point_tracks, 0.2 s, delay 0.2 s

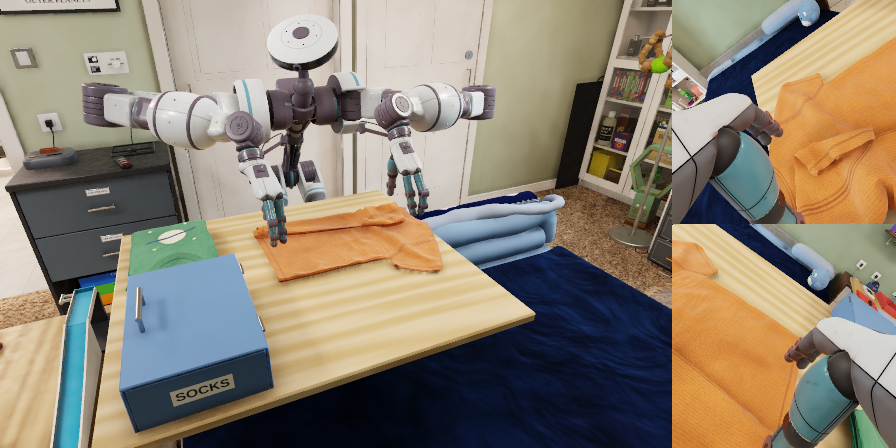R -162 4 1062, 3 89 45, 36 41 -84, 119, tips 21 -13 152, 30 128 154, 5 130 155. L 188 -69 1165, 2 89 45, -36 -42 83, 119, tips 21 13 152, 30 -130 153, 6 -130 154. Base. Camera 1407, -2 -89 -46
0: (266.9, 181.0, 1.007)
1: (265.9, 214.0, 1.120)
2: (278.6, 236.6, 1.004)
3: (0.021, -0.013, 0.152)
4: (0.030, 0.128, 0.154)
5: (0.005, 0.130, 0.155)
10: (404.0, 157.6, 1.110)
11: (389.9, 189.9, 1.223)
12: (414.6, 208.1, 1.107)
13: (0.021, 0.013, 0.152)
14: (0.030, -0.130, 0.153)
15: (0.006, -0.130, 0.154)
base: (0.000, 0.000, 0.000)

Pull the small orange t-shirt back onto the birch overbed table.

0: (266.9, 181.4, 1.008)
1: (265.9, 214.3, 1.120)
2: (278.6, 237.0, 1.004)
4: (0.030, 0.130, 0.154)
10: (402.9, 158.3, 1.115)
11: (389.0, 190.3, 1.228)
12: (413.4, 208.6, 1.112)
